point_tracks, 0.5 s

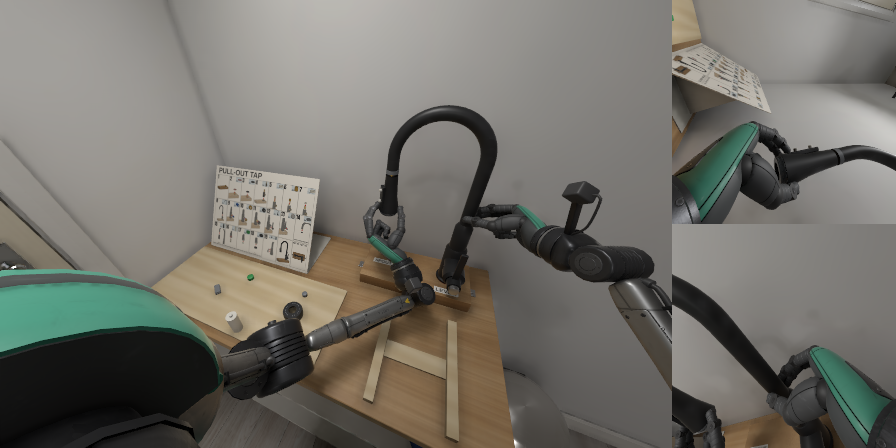R 309 -10 509, -66 0 75, 66 -48 58, 19, tips 25 31 123, 22 65 125, 8 64 124, -10 43 56, -22 42 51. L 132 -38 574, 21 -97 14, 94 16 -31, 41, tips 14 -17 124, 23 -73 125, 5 -74 125, -10 -43 56, -22 -42 51. Base. Head 32 31. Camera 1340, -5 -81 -59
0: (542.8, 218.0, 0.419)
1: (468.5, 222.8, 0.498)
2: (473.7, 214.8, 0.520)
3: (0.025, 0.031, 0.123)
4: (0.022, 0.065, 0.125)
5: (0.008, 0.064, 0.124)
6: (-0.010, 0.043, 0.056)
7: (-0.022, 0.042, 0.051)
10: (377.9, 254.2, 0.557)
11: (398.8, 209.7, 0.565)
12: (374.7, 206.3, 0.583)
13: (0.014, -0.017, 0.124)
14: (0.023, -0.073, 0.125)
15: (0.005, -0.074, 0.125)
16: (-0.010, -0.043, 0.056)
17: (-0.022, -0.042, 0.051)
base: (0.000, 0.000, 0.000)
head: (0.566, 0.547)

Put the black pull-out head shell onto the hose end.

0: (542.4, 217.1, 0.419)
1: (469.1, 220.3, 0.502)
2: (472.4, 215.4, 0.516)
3: (0.029, 0.072, 0.100)
4: (0.020, 0.043, 0.116)
5: (0.005, 0.043, 0.114)
7: (-0.021, 0.042, 0.051)
10: (377.7, 252.8, 0.558)
11: (400.5, 208.6, 0.563)
12: (372.6, 204.8, 0.585)
13: (0.014, -0.012, 0.124)
14: (0.023, -0.079, 0.125)
15: (0.005, -0.080, 0.125)
17: (-0.021, -0.042, 0.051)
